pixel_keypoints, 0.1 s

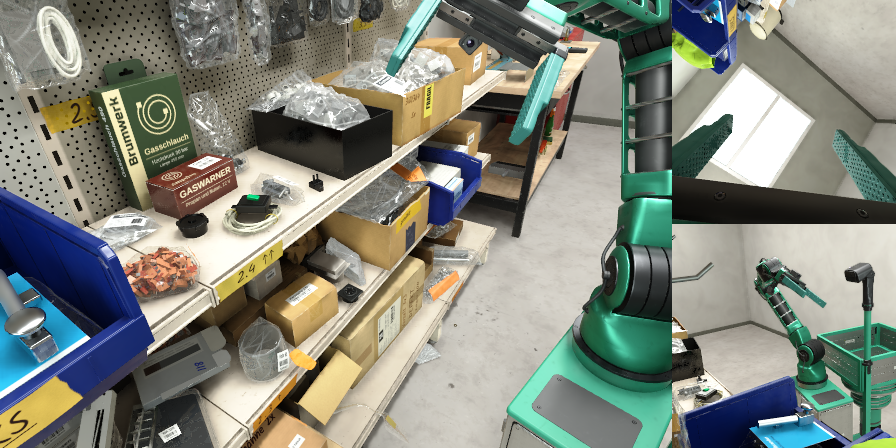R 121 -127 401, -46 77 -44, 87 50 -4, 128. Camera 418, -6 -85 -53

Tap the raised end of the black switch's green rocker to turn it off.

R648179482540223498655358543
